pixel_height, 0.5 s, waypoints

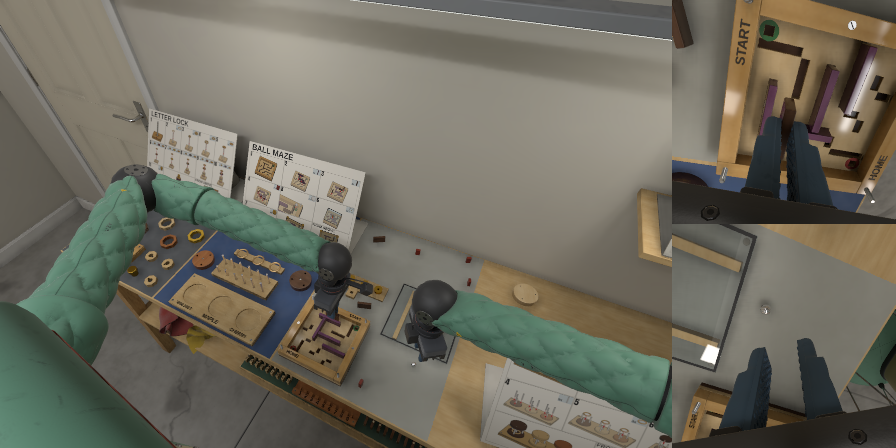R 168 847 387, 0 100 0, 13 0 -99, 22. L -41 895 521, -4 100 -4, -46 -6 -89, 7. Base. Camera 989, -3 73 69, 100 4 0

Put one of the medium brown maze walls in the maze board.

R420349142500500500500 L338324066499500500493 B500500500
